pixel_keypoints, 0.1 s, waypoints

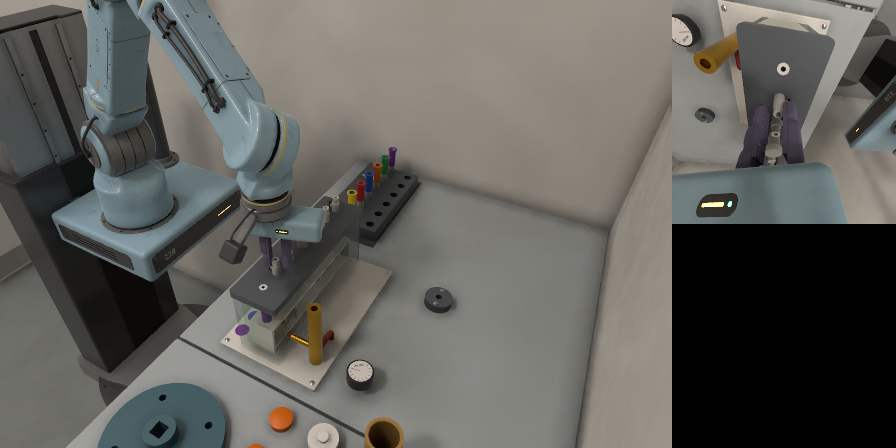R -96 50 698, -1 79 61, -99 -10 11, 17. Camera 1464, 0 -79 -62

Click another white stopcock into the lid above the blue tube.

R428447499447549499423545500
